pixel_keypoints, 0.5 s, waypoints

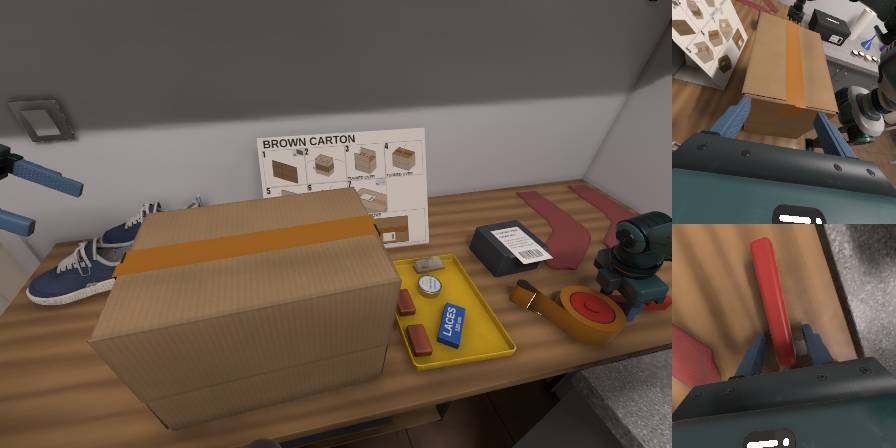R 587 169 643, 31 74 60, 3 62 -78, 50. L -362 -25 386, 85 37 37, 13 52 -84, 88. Base. Head -12 38. Camera 553, 0 -79 -62

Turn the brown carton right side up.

R792507425762553440791597426 L149447708224504673267449638 B500500500 E501500
